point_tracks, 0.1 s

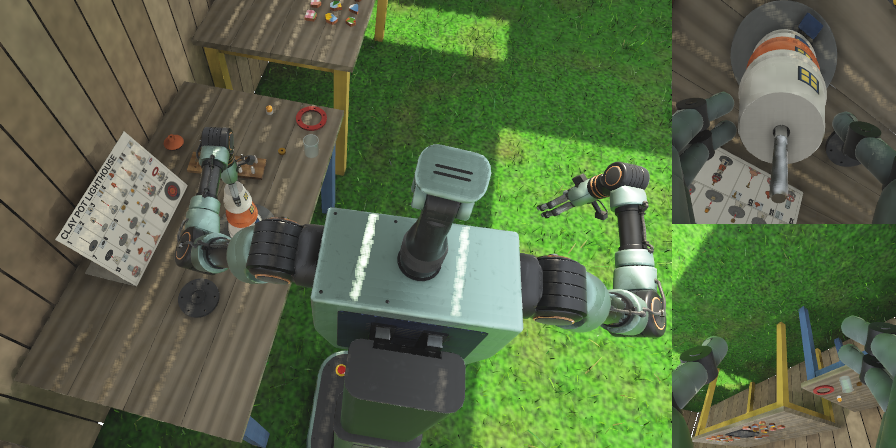R 616 -62 1298, -24 18 95, -81 50 -30, 84, tips 0 -51 145, 12 50 147, -12 49 146. L -310 -103 1415, -1 49 87, 33 82 -46, 72, tips 0 45 145, 12 -44 147, -12 -44 147. Base. Camera 1444, 0 -50 -87
0: (587.3, 189.9, 1.184)
1: (567.0, 191.8, 1.314)
2: (542.3, 209.9, 1.283)
3: (0.000, -0.051, 0.145)
4: (0.012, 0.050, 0.147)
5: (-0.012, 0.049, 0.146)
10: (225.6, 165.8, 1.311)
11: (236.9, 201.5, 1.394)
12: (230.0, 177.7, 1.436)
13: (0.000, 0.045, 0.145)
14: (0.012, -0.044, 0.147)
15: (-0.012, -0.044, 0.147)
base: (0.000, 0.000, 0.000)

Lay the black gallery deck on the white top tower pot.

0: (587.3, 190.0, 1.184)
1: (567.0, 191.8, 1.314)
2: (542.3, 209.9, 1.282)
3: (0.000, -0.052, 0.145)
4: (0.012, 0.050, 0.146)
5: (-0.012, 0.050, 0.146)
10: (223.3, 161.1, 1.290)
11: (235.3, 198.9, 1.371)
12: (227.6, 172.4, 1.418)
13: (0.000, 0.053, 0.145)
14: (0.012, -0.052, 0.147)
15: (-0.012, -0.052, 0.147)
